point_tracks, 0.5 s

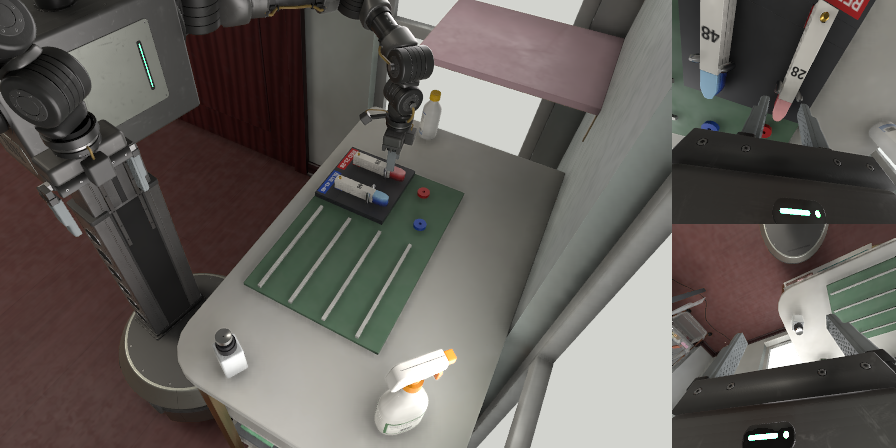R -350 -31 728, -2 64 77, 63 -59 51, 110. L 153 -170 1270, -2 64 77, 35 -72 61, 40. Base. Camera 952, 2 -64 -77
0: (76.4, 142.9, 0.636)
1: (69.0, 228.2, 0.695)
2: (142.8, 179.9, 0.761)
10: (397.5, 123.8, 1.178)
11: (395.2, 152.6, 1.288)
12: (389.0, 166.8, 1.252)
base: (0.000, 0.000, 0.000)

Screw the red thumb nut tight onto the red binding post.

0: (77.0, 143.6, 0.635)
1: (69.6, 228.8, 0.695)
2: (143.4, 180.5, 0.760)
10: (432.0, 147.3, 1.165)
11: (423.2, 173.8, 1.277)
12: (424.9, 189.9, 1.238)
